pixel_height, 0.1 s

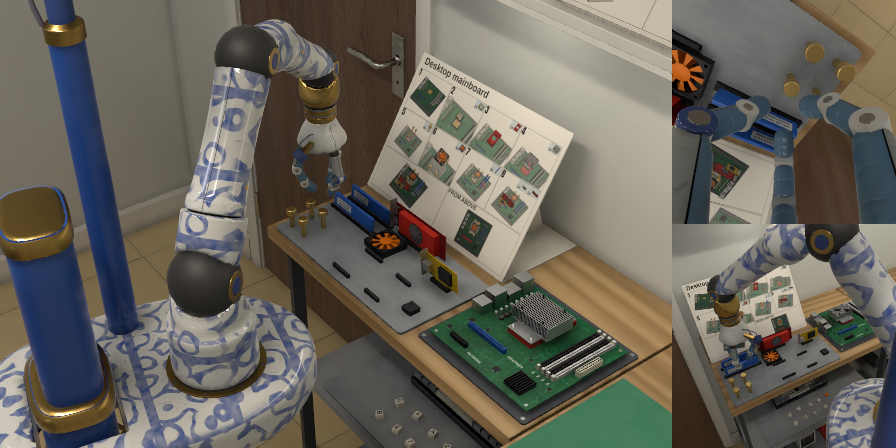R -63 1102 1705, 0 100 0, -56 1 83, 28, tips 0 -22 147, 19 11 146, -19 11 147. Base. Camera 1212, -2 57 82, 100 4 0

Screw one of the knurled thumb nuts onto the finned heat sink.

R322190092500500500501t500500500i501501500m500500500
